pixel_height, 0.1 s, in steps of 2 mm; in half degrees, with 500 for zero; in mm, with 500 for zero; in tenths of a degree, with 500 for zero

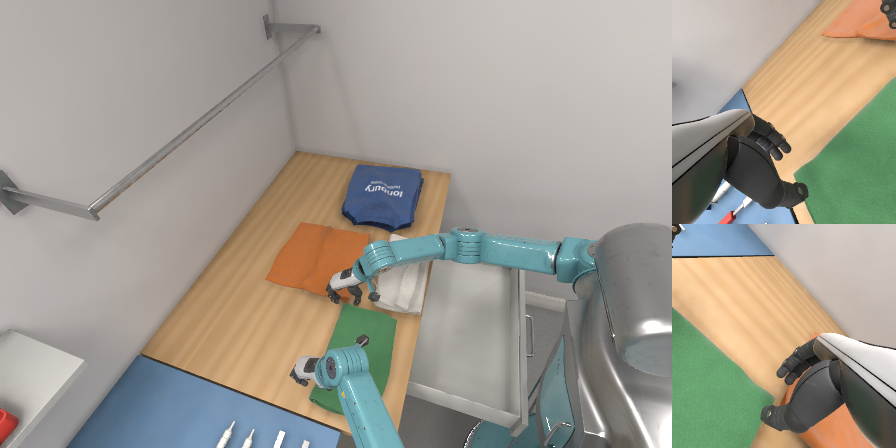R -23 872 578, 7 100 -2, -96 7 28, 41, tips 15 19 124, 21 75 125, 4 75 125. L -99 871 346, 6 100 -2, 92 -7 -38, 44, tips 15 -17 124, 21 -76 125, 4 -76 125. Base. Camera 1730, -4 69 72, 100 6 0

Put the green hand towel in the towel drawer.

R343302424500500499502t500499500i500501500m500501500 L314382425499500498499t500500500i500500500m500500500 B500500500
